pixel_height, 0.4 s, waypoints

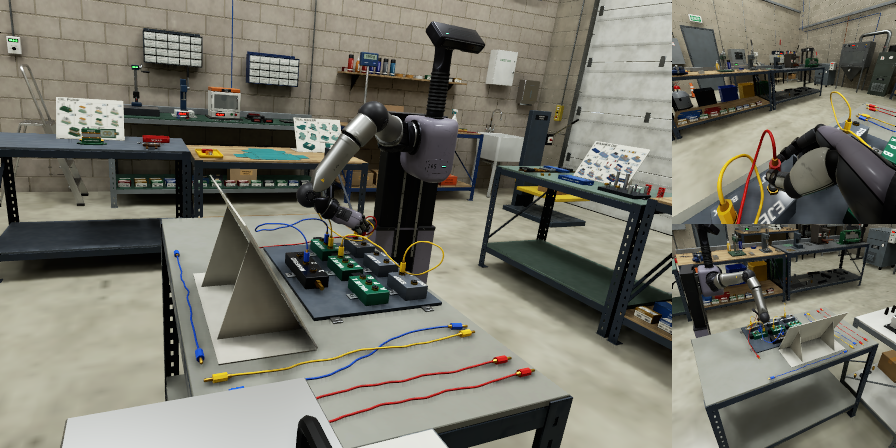R 115 404 1325, 49 65 58, 79 -4 -61, 3, tips 13 28 104, 13 51 105, 6 37 54, -8 36 48. Base. Camera 503, 2 29 96, 100 -8 0

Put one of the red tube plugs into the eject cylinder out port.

R363229093500500500498t501506499i501494498m500500500r500500500 B500500500
